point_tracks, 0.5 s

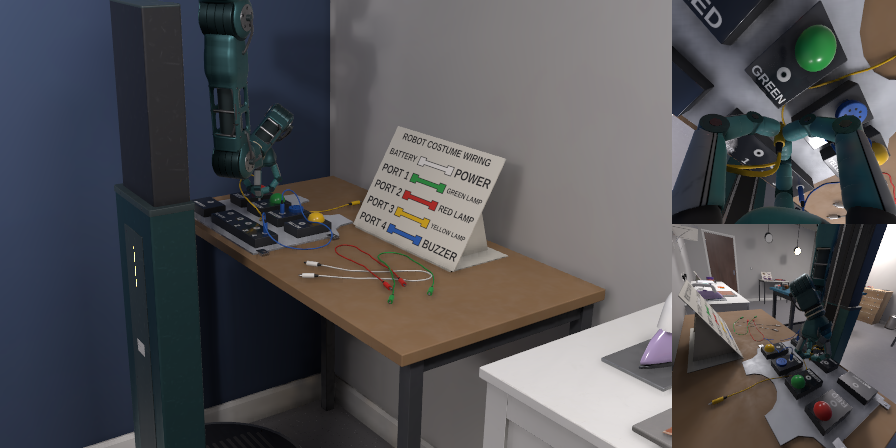R -211 -78 2525, 1 94 35, 84 19 -52, 7, tips 0 -14 136, 7 4 132, -12 7 136. Base. Camera 825, 0 -94 -33
0: (258.3, 153.8, 2.483)
1: (256.1, 194.2, 2.532)
2: (263.7, 195.9, 2.518)
3: (0.000, -0.014, 0.136)
4: (0.007, 0.004, 0.132)
5: (-0.012, 0.007, 0.136)
base: (0.000, 0.000, 0.000)

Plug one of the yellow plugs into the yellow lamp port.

0: (274.1, 155.9, 2.405)
1: (274.9, 197.4, 2.456)
2: (278.4, 199.3, 2.440)
3: (0.000, -0.007, 0.132)
4: (0.004, 0.002, 0.130)
5: (-0.003, 0.000, 0.129)
